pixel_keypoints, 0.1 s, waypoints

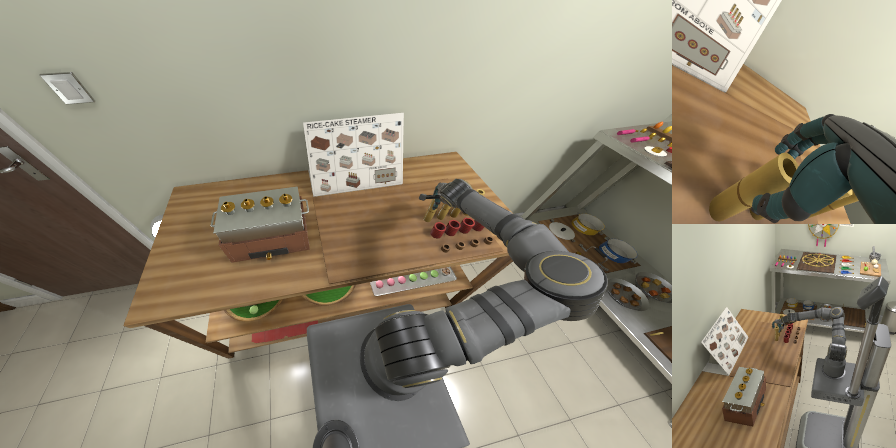R 368 -85 827, 6 48 87, 36 -83 43, 45, tips 13 11 105, 20 68 105, 6 69 105. Base. Camera 711, 0 -62 -79

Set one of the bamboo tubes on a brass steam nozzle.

R610433500597473504599456497t500508500i500493500m500493500 B500500500
